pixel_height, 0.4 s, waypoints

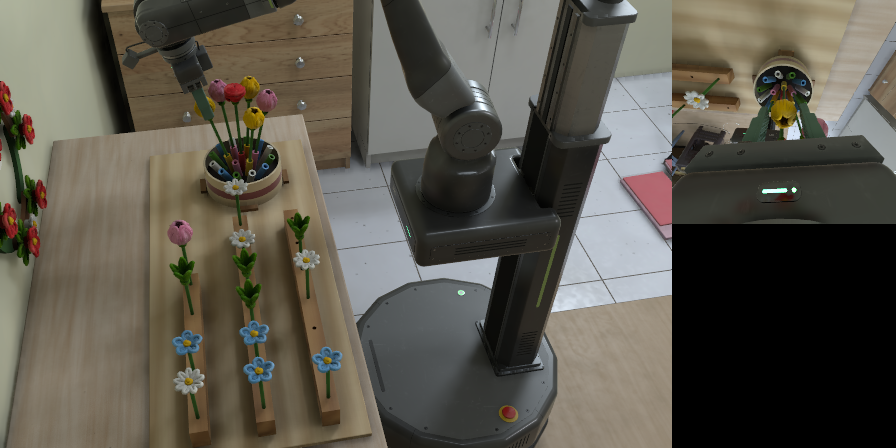R -255 816 1178, 23 97 4, -34 4 94, 44. Base. Camera 1030, 0 69 72, 100 0 0

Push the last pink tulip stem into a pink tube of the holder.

R199094239500500500500 B500500500
